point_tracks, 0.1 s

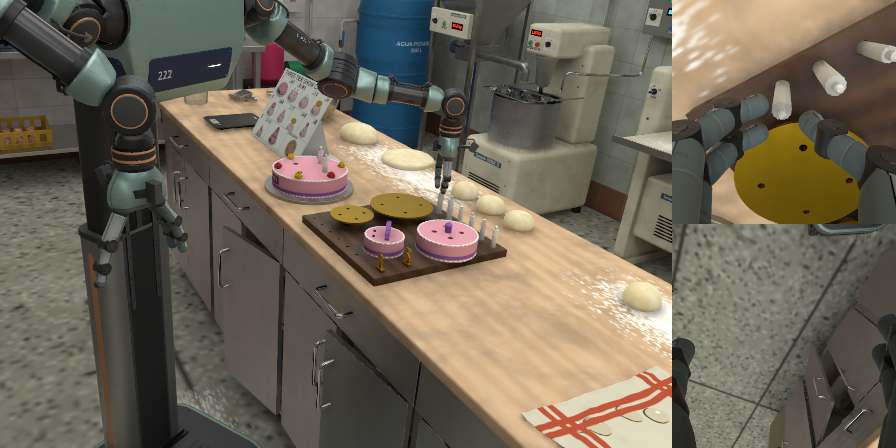R -292 51 956, -6 91 41, 53 -32 78, 126, tips 0 -75 146, 12 74 147, -12 74 147. L 300 -108 1783, -6 91 42, -3 42 -91, 21, tips 0 20 145, 12 -19 147, -12 -19 147. Base. Camera 727, 6 -91 -41
0: (135.1, 182.7, 0.906)
1: (100.9, 276.0, 0.899)
2: (176.1, 240.5, 1.013)
3: (0.000, -0.075, 0.146)
4: (0.012, 0.074, 0.147)
5: (-0.012, 0.074, 0.147)
10: (447.3, 143.6, 1.733)
11: (442.7, 187.3, 1.764)
12: (440.9, 182.0, 1.802)
13: (0.000, 0.020, 0.145)
14: (0.012, -0.019, 0.147)
15: (-0.012, -0.019, 0.147)
base: (0.000, 0.000, 0.000)

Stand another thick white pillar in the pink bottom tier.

0: (135.1, 182.7, 0.906)
1: (100.8, 276.0, 0.899)
2: (176.0, 240.5, 1.013)
10: (446.1, 150.7, 1.741)
11: (441.5, 194.1, 1.772)
12: (439.8, 188.6, 1.810)
